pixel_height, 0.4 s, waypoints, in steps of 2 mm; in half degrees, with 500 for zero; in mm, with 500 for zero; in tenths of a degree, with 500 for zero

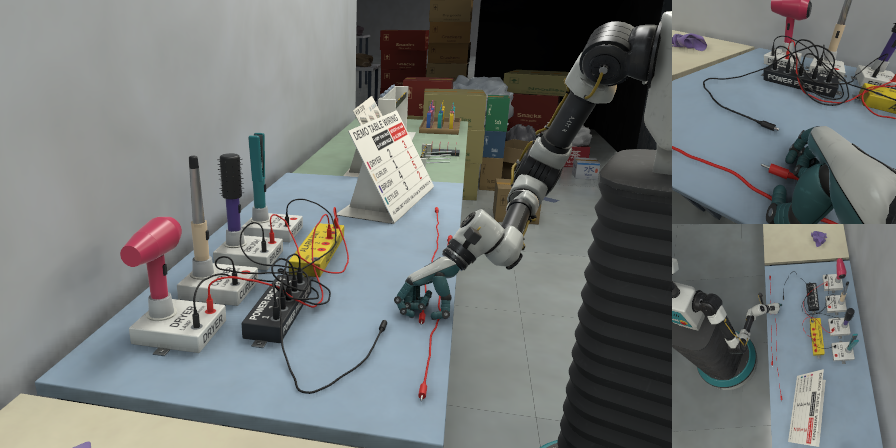R 175 582 1023, -9 87 -48, -98 0 20, 18, tips 18 23 106, 17 70 107, 6 44 74, -10 40 66, -21 39 60. Base. Camera 1379, 0 34 94, 100 0 0

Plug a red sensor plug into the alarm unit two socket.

R421318401500500500492t500505499i501495499m500500498r500500498l501500498 B500500500
